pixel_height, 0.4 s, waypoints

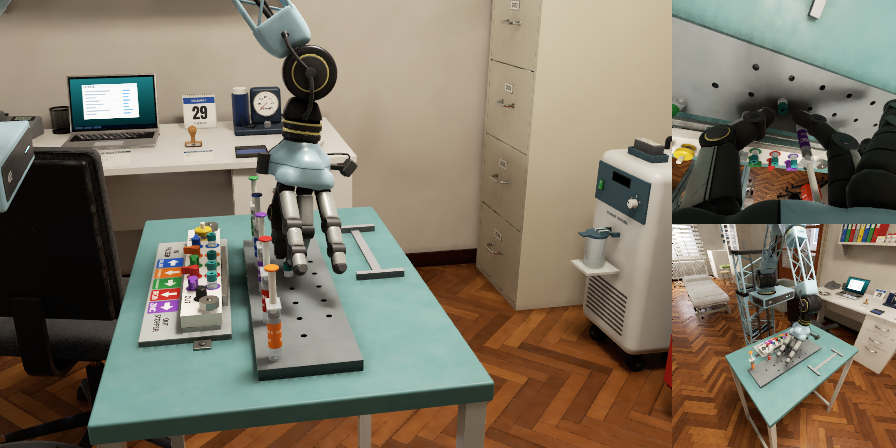R -81 406 1006, -14 98 -13, 42 -6 -90, 22, tips 0 -24 176, 30 125 157, 0 22 178, -30 122 159. Camera 466, 0 34 94, 100 1 0

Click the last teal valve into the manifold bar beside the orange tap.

R288259044500500500497t500503500i500501500m500497500r500503497
